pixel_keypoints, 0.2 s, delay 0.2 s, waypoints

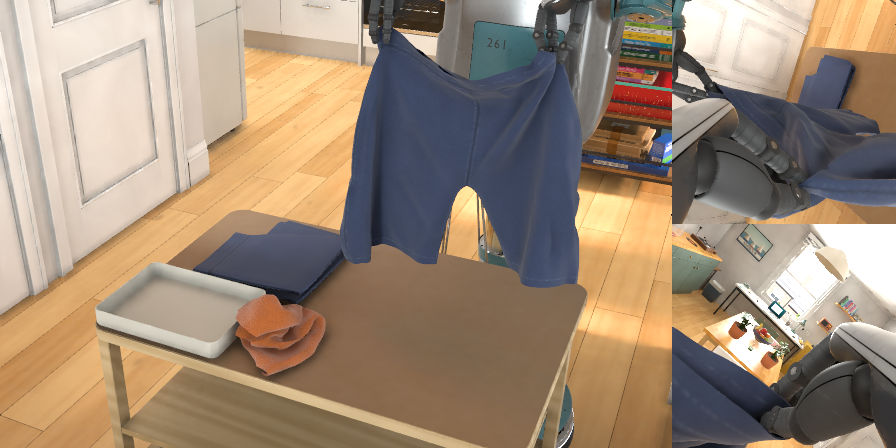R 85 -345 1580, -15 98 9, -34 3 -94, 0, tips 14 39 125, 25 48 125, 4 49 126. L 371 -288 1462, -17 98 11, 76 20 -62, 0, tips 16 -37 126, 23 -51 126, 5 -50 127. Base. Camera 1829, 0 -88 -47

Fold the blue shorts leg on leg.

R550133495538223497533221497t503519494i495490495m500493497 L731146493722251495712250494t500480493i497512495m500507496 B500500500
